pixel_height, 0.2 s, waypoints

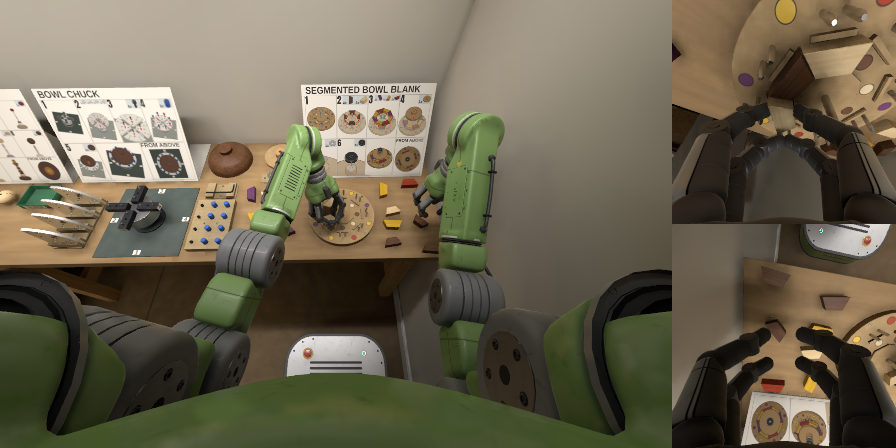R 264 579 383, 0 100 1, -98 0 -20, 25, tips 18 -21 147, 18 20 146, -18 20 146, -18 -20 147. L -13 656 392, 26 92 -30, 81 -3 59, 19, tips 18 15 147, 18 -20 147, -18 -5 143, -18 7 143. Base. Head 0 60. Camera 714, 0 87 49, 100 0 0

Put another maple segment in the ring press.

R430206135500500500501t500500500i500500500m500500500r500500500 L330218053500500500485t500486494i500521492m500510495r500491495 B500500500
